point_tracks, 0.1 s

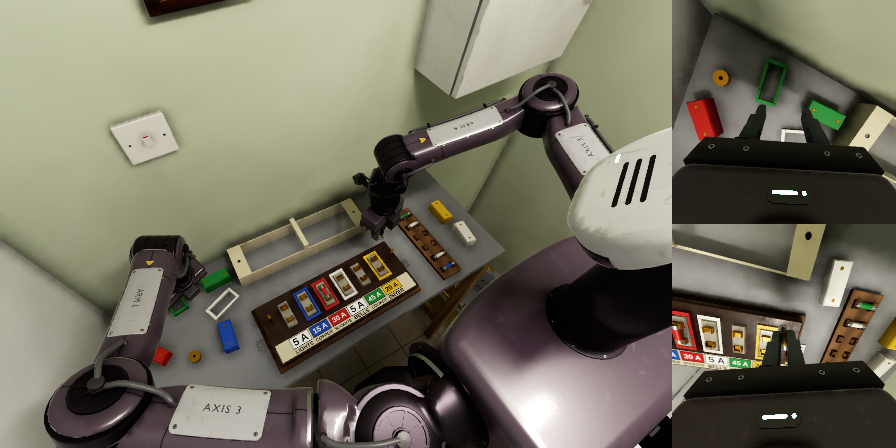R 111 26 931, -2 57 82, 69 -59 42, 9. L -370 166 862, -26 39 88, 60 -65 46, 51. Base. Camera 1734, 2 -57 -82
0: (382.5, 205.1, 0.832)
1: (373.1, 235.9, 0.925)
2: (380.1, 229.4, 0.937)
10: (177.5, 278.0, 0.756)
11: (195.7, 279.8, 0.878)
12: (172.7, 301.2, 0.845)
base: (0.000, 0.000, 0.000)

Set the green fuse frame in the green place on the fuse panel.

0: (383.6, 216.9, 0.814)
1: (374.7, 245.7, 0.909)
2: (380.5, 241.8, 0.916)
10: (162.0, 281.5, 0.760)
11: (184.1, 281.1, 0.884)
12: (158.4, 299.7, 0.855)
